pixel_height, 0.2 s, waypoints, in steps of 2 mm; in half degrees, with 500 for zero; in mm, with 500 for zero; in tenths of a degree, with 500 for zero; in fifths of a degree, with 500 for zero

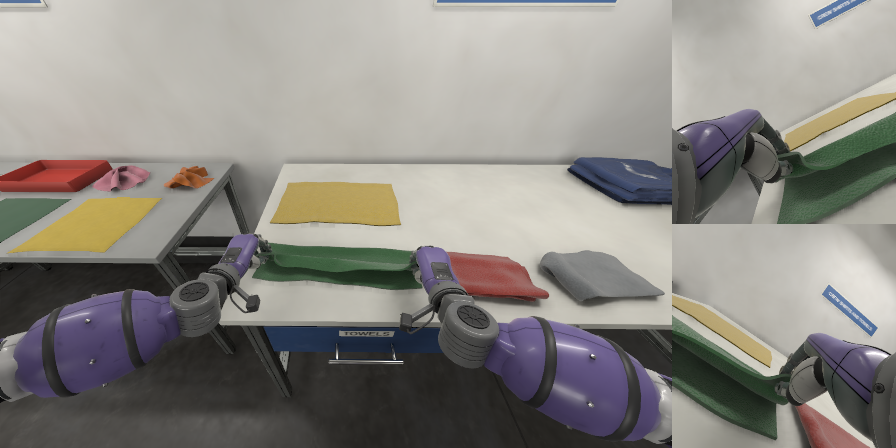R 194 432 353, 4 79 61, 5 -61 79, 0, tips 17 44 123, 21 56 125, 4 54 124, -12 50 122. L -183 433 394, 18 78 60, 0 61 -79, 1, tips 14 -39 124, 22 -54 126, 4 -56 126, -12 -48 120. Base. Head 0 40. Camera 1288, 0 65 76, 100 0 0

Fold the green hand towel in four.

R415265428500500500500t501521489i499483493m501494497 L264252427500500500499t503481492i499512495m500506497r500500500 B500500500
